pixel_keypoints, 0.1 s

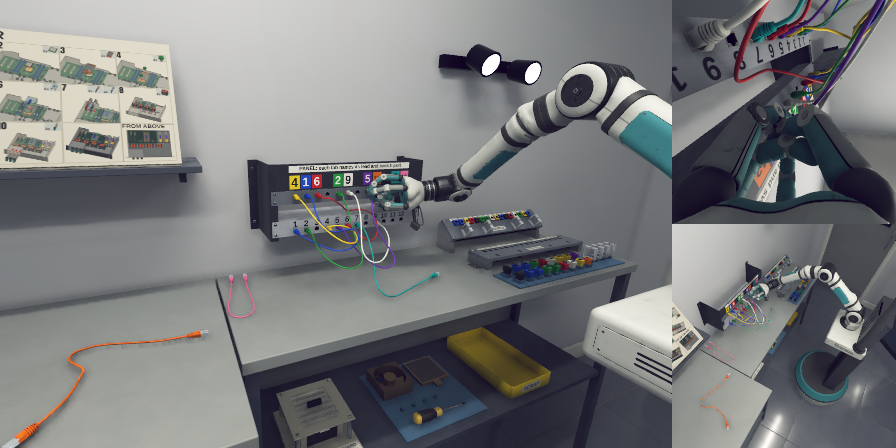R 103 -76 1021, -99 12 -1, -9 -78 -62, 9, tips 0 1 139, -14 4 115, 6 16 141, -6 19 142, 21 7 90. Base. Camera 1308, 2 -96 -27

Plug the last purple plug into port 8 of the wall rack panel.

R574453501533464498533456504t500517484i496502493m496487493r499490496l499499504 B500500500
